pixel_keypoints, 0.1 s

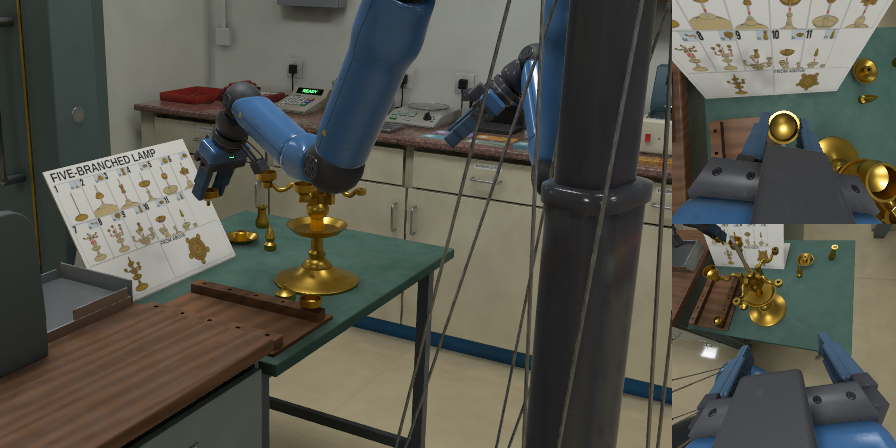R 249 -188 1883, -70 63 33, 20 -27 94, 94. L -260 -69 1819, -37 73 58, 70 -19 69, 40. Base. Camera 673, 2 -96 -28

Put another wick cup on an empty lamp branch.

R659309500 L398346512390411510371417514 B500500500
